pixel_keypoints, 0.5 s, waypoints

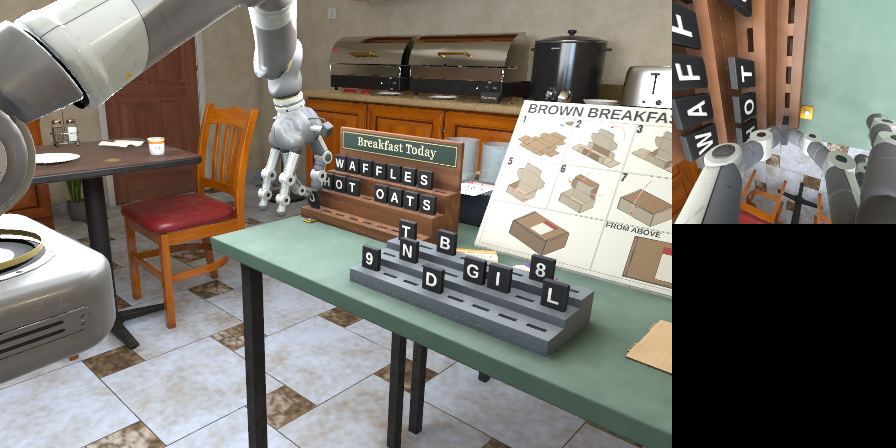R -54 -84 1178, 21 85 48, -69 48 -54, 5, tips 0 -14 176, 30 111 167, 0 14 178, -30 111 168. Base. Camera 340, 1 -96 -29

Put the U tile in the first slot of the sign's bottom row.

R459369500479439503473446506t500504499i500500500m500495497r500500500 B500500500
